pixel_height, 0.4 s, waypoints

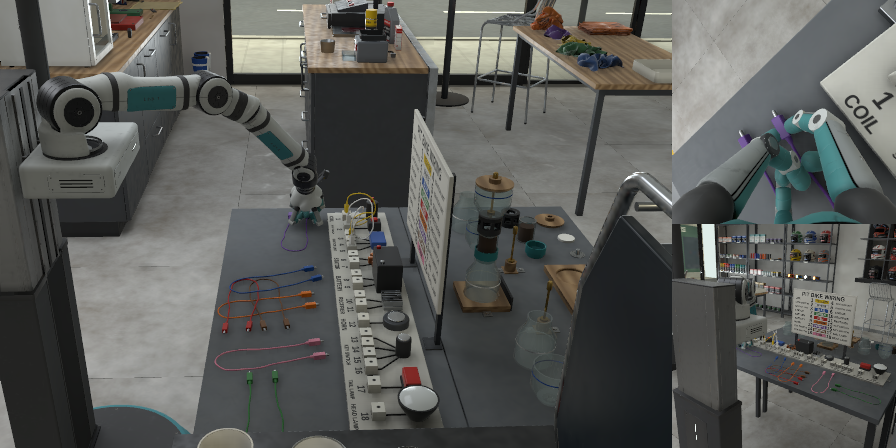R -74 1008 2135, 2 87 50, -3 50 -87, 38, tips 0 28 100, 12 -2 142, 16 21 108, -16 21 108, -12 -2 143. Base. Camera 1022, 1 44 90, 100 -2 0

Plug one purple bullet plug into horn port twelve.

R306203054499498499501t500500500i489500494m500500500r500500500l511501493 B500500500
